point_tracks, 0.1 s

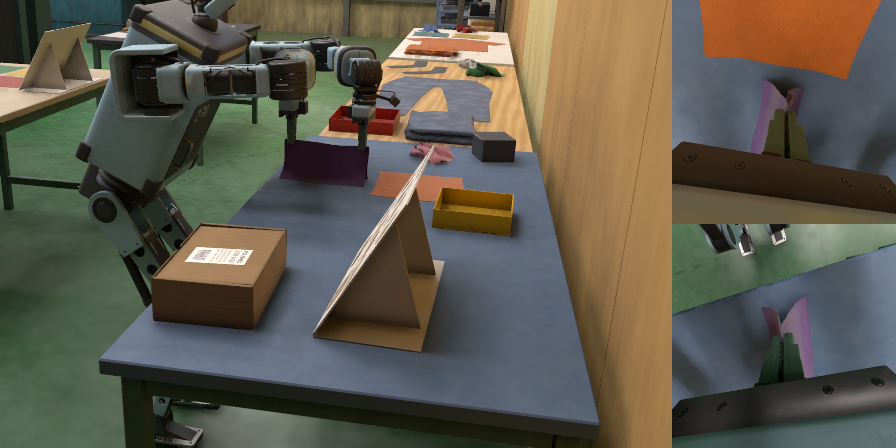R -129 -247 2275, -3 94 33, 23 -32 92, 2. L 75 -223 2230, -4 94 34, -24 32 -92, 2. Base. Camera 662, 3 -94 -34
0: (291.0, 96.8, 2.235)
1: (289.5, 138.8, 2.265)
2: (291.6, 137.1, 2.286)
10: (363.6, 102.9, 2.190)
11: (360.4, 145.6, 2.220)
12: (362.1, 143.8, 2.241)
base: (0.000, 0.000, 0.000)

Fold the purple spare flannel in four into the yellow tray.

0: (289.1, 92.5, 2.211)
1: (287.6, 135.1, 2.240)
2: (289.9, 133.2, 2.262)
10: (362.7, 98.1, 2.166)
11: (359.6, 141.4, 2.196)
12: (361.4, 139.4, 2.219)
